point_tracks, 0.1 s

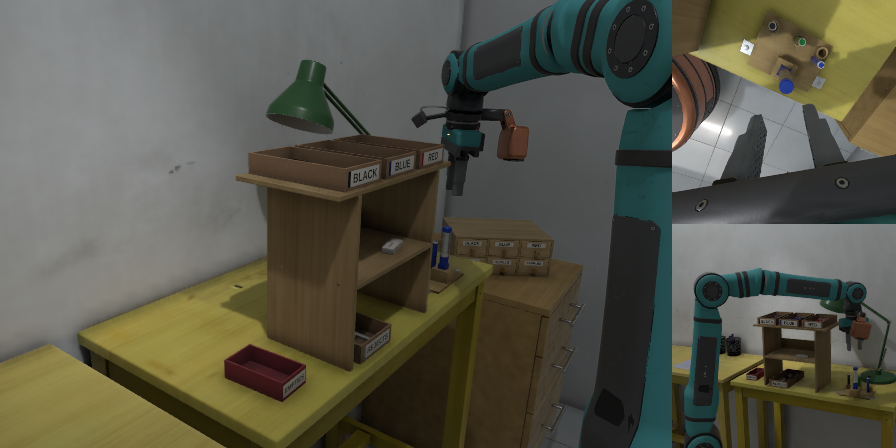R 243 -76 1100, -4 95 32, -7 -33 94, 36. Camera 451, 4 -96 -29
0: (460.5, 127.1, 1.061)
1: (457.3, 189.5, 1.074)
2: (449.8, 182.4, 1.126)

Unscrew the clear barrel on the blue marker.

0: (456.0, 141.1, 1.081)
1: (451.9, 202.2, 1.089)
2: (448.4, 195.8, 1.142)
